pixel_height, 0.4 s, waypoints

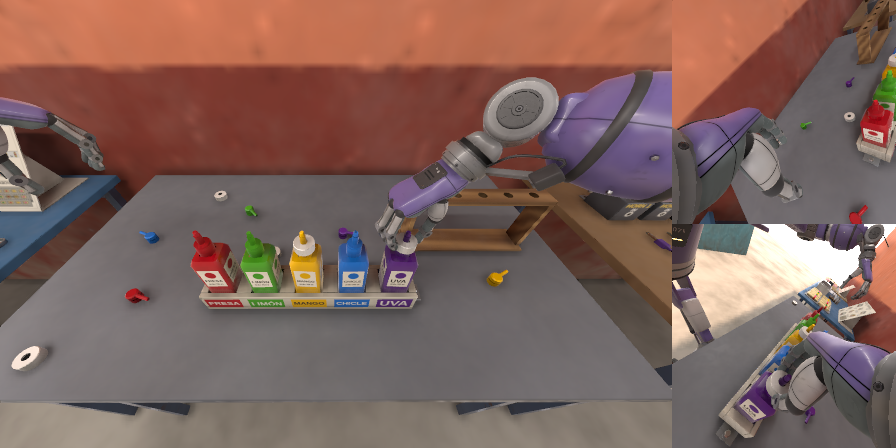R 124 299 261, 1 100 0, -99 1 -15, 30, tips 14 25 124, 23 71 125, 6 69 125, -10 42 56. L -436 198 314, 0 100 0, -50 0 -86, 65, tips 15 -7 125, 21 -86 126, 4 -87 126, -12 -86 121. Base. Head 0 45. Camera 485, 0 71 71, 100 0 0

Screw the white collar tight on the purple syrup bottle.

R405239186501589501485t503515496i499492498m500494498r500500500 L065172287500500500501i500499500m500499500r500500500 B500500500
